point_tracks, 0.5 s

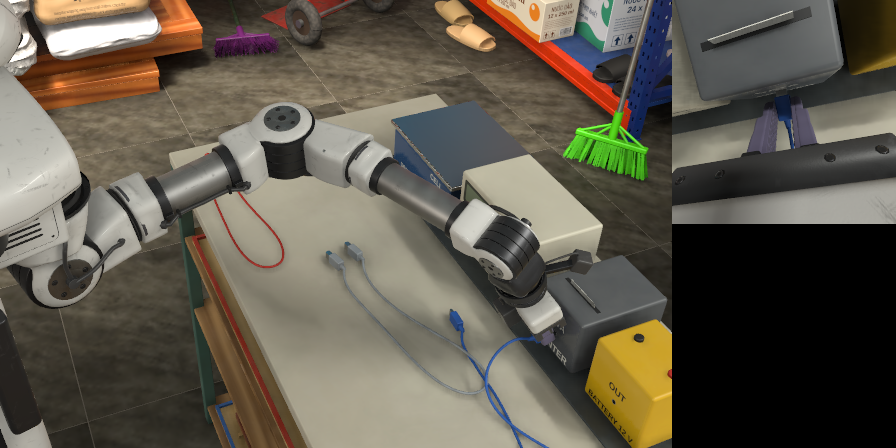R 301 155 1298, 37 56 74, 38 64 -67, 17. Base. Camera 999, 0 -78 -63
0: (522.9, 287.5, 1.209)
1: (533.8, 319.9, 1.311)
2: (547.4, 338.1, 1.286)
base: (0.000, 0.000, 0.000)

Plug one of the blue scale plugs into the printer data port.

0: (530.3, 285.2, 1.212)
1: (544.3, 321.4, 1.308)
2: (551.8, 331.2, 1.294)
